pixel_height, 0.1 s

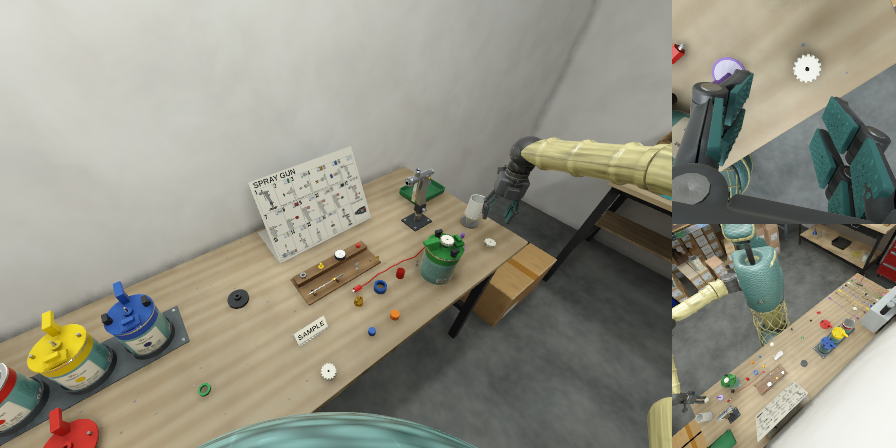R 542 651 745, -1 100 -1, 95 0 -30, 60. Base. Camera 817, 0 68 73, 100 0 0

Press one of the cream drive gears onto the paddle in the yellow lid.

R497223114501503499500 B500500500
